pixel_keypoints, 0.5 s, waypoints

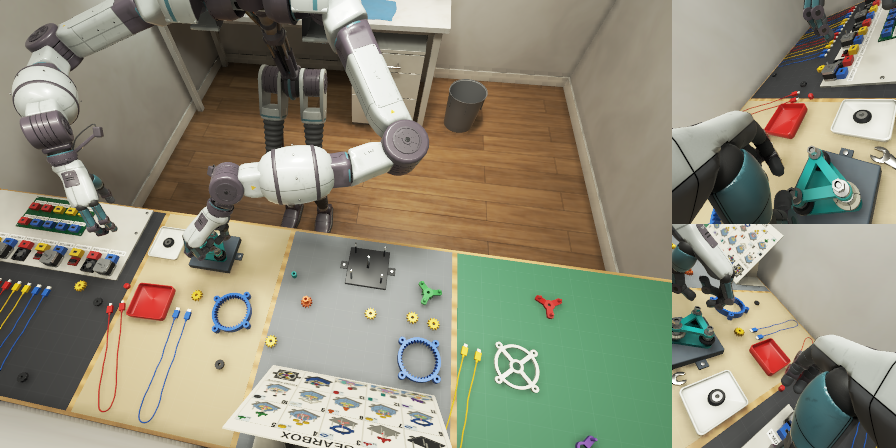R -650 -31 1002, 4 52 86, 31 81 -50, 84, tips 21 6 153, 30 110 154, 6 110 155. L -355 70 1012, 4 52 85, 75 -58 32, 11, tips 24 -36 133, 26 -79 135, 9 -55 92. Base. Camera 984, -4 -52 -85

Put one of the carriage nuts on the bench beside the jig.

R246444500274463498273502502t500500500i500500500m500500500 L365509518385533518374545515t500500500i500498500m500500501 B500500500
